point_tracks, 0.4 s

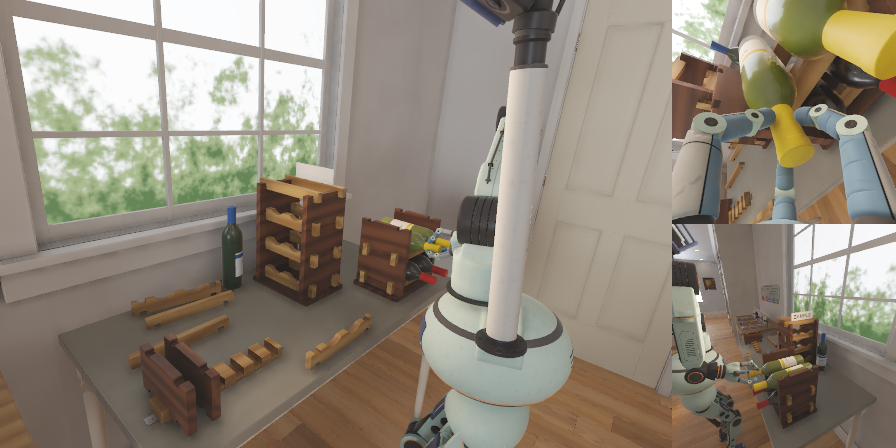R 335 80 1322, -73 10 68, 19 98 6, 23, tips 0 -18 142, 16 11 145, -18 12 146. Base. Camera 663, 7 -95 -30
0: (463.3, 243.6, 1.241)
1: (429.3, 239.7, 1.321)
2: (431.5, 251.8, 1.323)
3: (0.000, -0.018, 0.142)
4: (0.016, 0.011, 0.145)
5: (-0.018, 0.012, 0.146)
base: (0.000, 0.000, 0.000)

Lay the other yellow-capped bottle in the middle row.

0: (462.9, 242.7, 1.241)
1: (428.9, 238.9, 1.321)
2: (431.7, 252.6, 1.323)
3: (0.000, -0.021, 0.143)
4: (0.019, 0.013, 0.145)
5: (-0.022, 0.014, 0.146)
